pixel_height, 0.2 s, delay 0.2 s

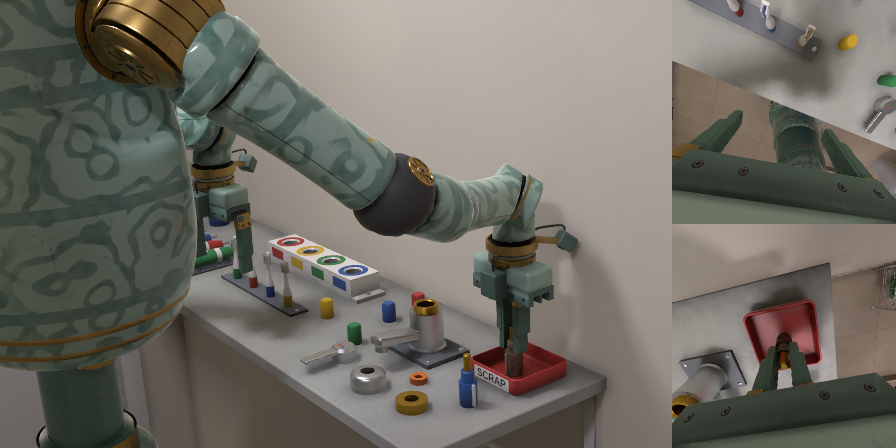R 205 615 1322, 0 100 0, 56 0 -83, 16. L -218 541 1545, -1 100 0, 68 0 -73, 110. Base. Camera 669, -2 31 95, 100 7 0

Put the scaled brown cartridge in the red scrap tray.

R512341053501500501514 L221256128 B500500500
